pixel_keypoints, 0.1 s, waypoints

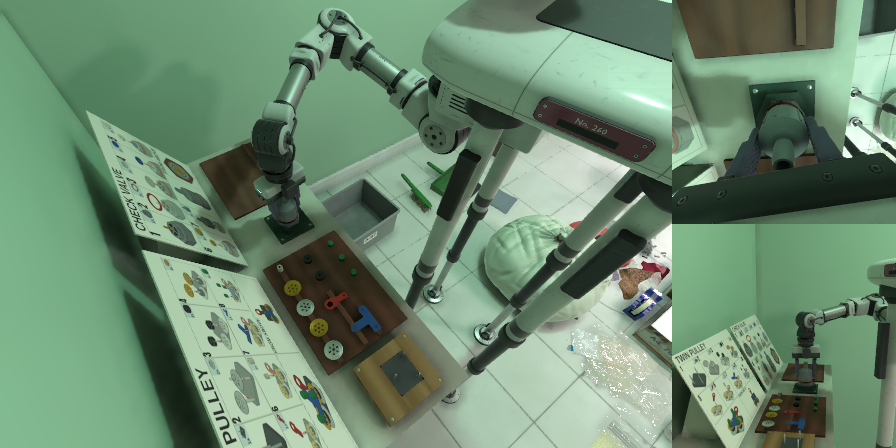R -126 -40 875, 2 60 80, 73 -56 40, 55. Base. Camera 744, -1 -60 -80

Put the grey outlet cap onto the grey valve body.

R442425501438484506461468495 B499500500
